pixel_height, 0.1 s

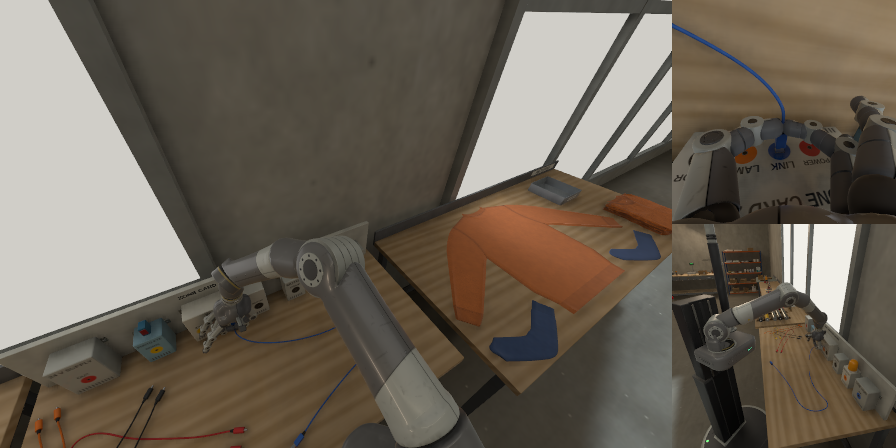R -358 843 441, -21 98 -6, -83 -21 -52, 0, tips 0 -13 158, 30 95 176, 0 8 160, -30 95 176. Base. Camera 899, 0 64 77, 100 0 0

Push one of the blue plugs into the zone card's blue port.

R233327058500500500500t500509494i500500500m500487492r500500500 B500500500
